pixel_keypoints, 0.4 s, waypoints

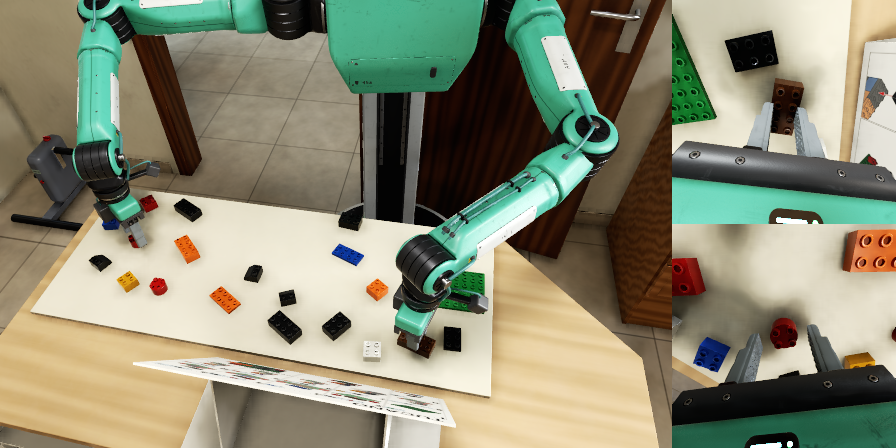R -450 22 1150, 5 69 72, 69 50 -53, 52. L 148 204 940, 5 69 73, -50 65 -58, 25. Base. Camera 877, -5 -68 -73

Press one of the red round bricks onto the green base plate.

R279455500296508489302517511 L584608500577671508582659493 B500500500
